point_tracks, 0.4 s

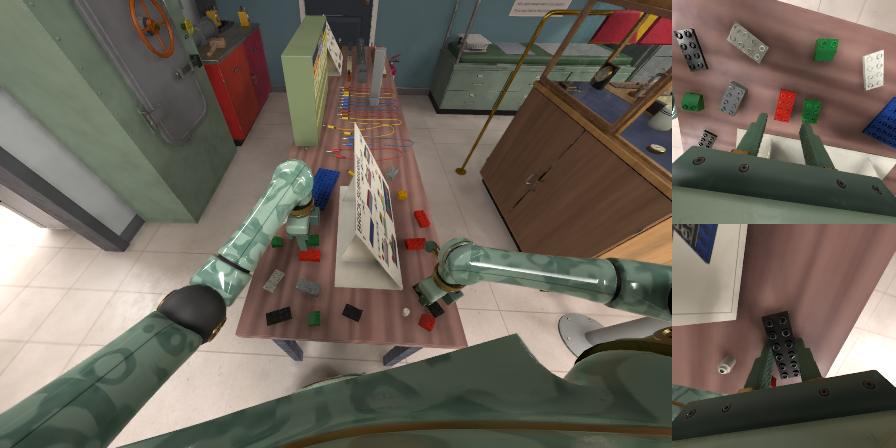R 252 201 608, 0 61 79, 90 -35 27, 31. L -85 39 616, 0 62 78, 6 -78 62, 46. Base. Camera 614, 0 -62 -79
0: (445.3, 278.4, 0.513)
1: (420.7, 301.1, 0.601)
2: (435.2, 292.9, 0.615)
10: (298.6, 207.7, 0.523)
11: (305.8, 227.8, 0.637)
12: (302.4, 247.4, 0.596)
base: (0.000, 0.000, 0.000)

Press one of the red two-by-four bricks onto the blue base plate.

0: (445.2, 278.4, 0.513)
1: (418.5, 302.2, 0.599)
2: (437.1, 291.8, 0.617)
10: (298.6, 207.6, 0.522)
11: (305.8, 227.7, 0.637)
12: (302.4, 247.3, 0.596)
base: (0.000, 0.000, 0.001)
